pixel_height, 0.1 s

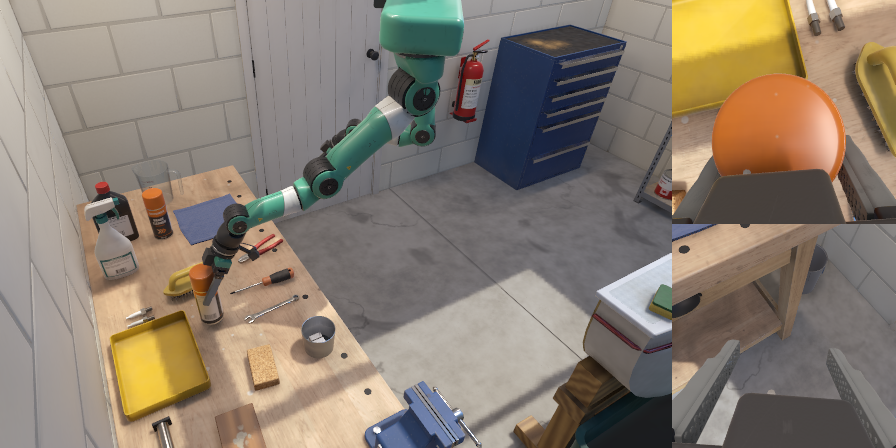R -88 940 1534, -65 75 12, 17 0 98, 80. L -350 920 877, -44 88 -17, -35 0 94, 65. Base. Camera 1038, 0 62 79, 100 0 0

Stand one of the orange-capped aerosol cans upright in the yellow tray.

R311169099 L195285146500500500490 B500500500
